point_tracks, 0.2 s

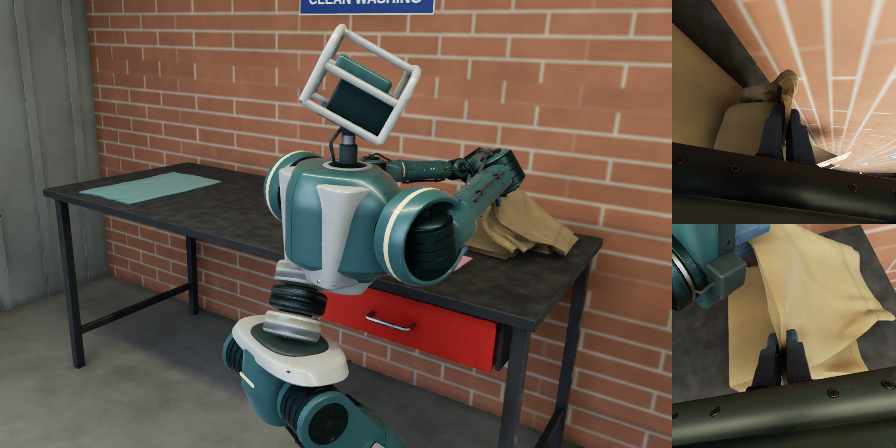R 465 -66 1735, 42 47 77, 83 13 -54, 8. L 551 -109 1878, 89 28 36, 43 -77 -48, 6. Base. Camera 1377, 3 -96 -29
0: (484.7, 178.7, 1.643)
1: (489.4, 200.0, 1.743)
2: (498.7, 201.0, 1.728)
10: (478.7, 177.1, 1.835)
11: (511.6, 185.3, 1.872)
12: (506.9, 191.9, 1.884)
base: (0.000, 0.000, 0.000)

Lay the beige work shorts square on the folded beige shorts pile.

0: (482.5, 182.6, 1.647)
1: (486.6, 203.2, 1.749)
2: (495.1, 204.3, 1.736)
10: (476.2, 179.5, 1.841)
11: (508.6, 188.8, 1.879)
12: (503.8, 194.9, 1.891)
